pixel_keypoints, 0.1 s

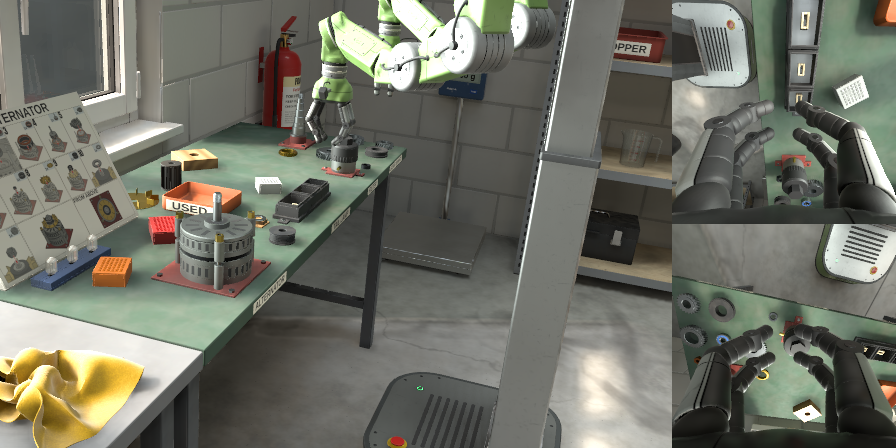R 134 -373 2052, -7 93 36, -8 35 -93, 23, tips 18 -19 146, 18 20 147, -18 19 146, -18 -19 147. L -16 -211 1806, -8 93 35, -94 -18 27, 23, tips 19 19 146, 18 -19 146, -18 -19 146, -18 19 146. Base. Camera 614, 8 -93 -36

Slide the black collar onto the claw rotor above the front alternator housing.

R551233500547295502547301498t500500500i500500500m500499500r500500500 L496297500i500500500m500501499r500499499 B498446499
